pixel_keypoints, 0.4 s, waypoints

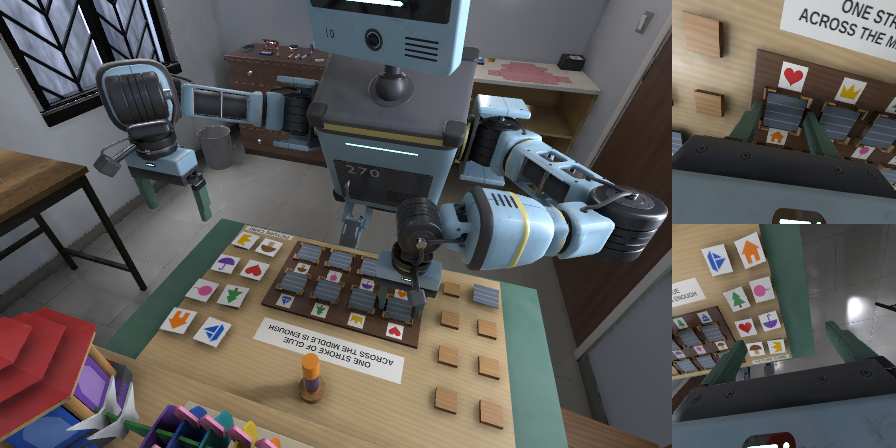R -303 -32 632, -2 77 64, -95 -20 22, 110. L 127 164 655, -2 77 64, -96 -20 21, 58. Base. Camera 1434, 2 -77 -64

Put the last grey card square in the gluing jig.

R322390500 L576546480 B500500500
